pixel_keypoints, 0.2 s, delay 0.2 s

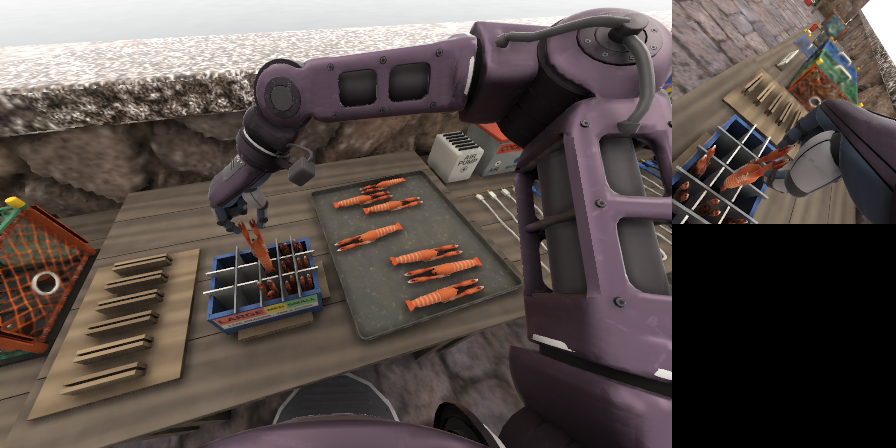R -139 3 355, 0 65 76, -96 21 -18, 12, tips 12 22 105, 13 58 106, 5 37 57, -8 35 51, -18 34 46. Base. Head -1 50. Camera 521, 0 -64 -77

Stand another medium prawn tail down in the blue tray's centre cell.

R380396486418495486405499493t500506499i501493499m500500501r500500500l500500500 B500500500
